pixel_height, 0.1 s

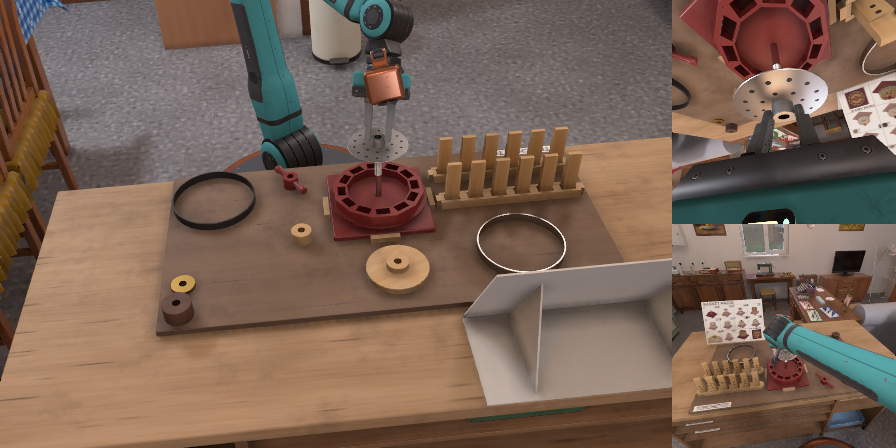R 46 856 1230, -10 81 -57, 98 0 -18, 29. Camera 1049, -3 66 75, 100 4 0

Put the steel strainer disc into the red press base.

R377148161500500500490
